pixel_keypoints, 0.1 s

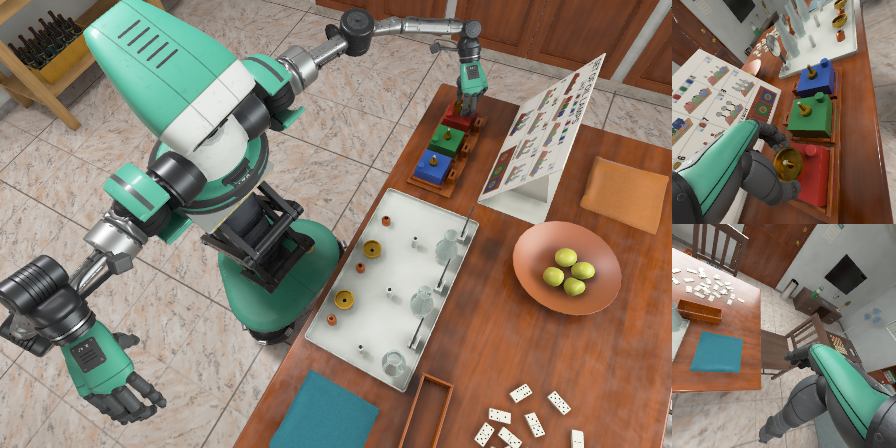R -309 238 657, 10 47 88, 53 72 -44, 96, tips 15 -12 123, 21 106 124, 4 106 125, -13 107 122, -28 104 102. L 401 -375 1288, 9 46 88, -16 -87 47, 48, tips 15 -14 124, 24 -76 125, 6 -76 125, -10 -43 56, -22 -41 51. Base. Camera 1092, -10 -47 -88

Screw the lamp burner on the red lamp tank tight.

R264698500t500500500i500500500r500500500 L632277498619309500630334496t500501500i500499500m500499500r500500500l500500500 B500500500
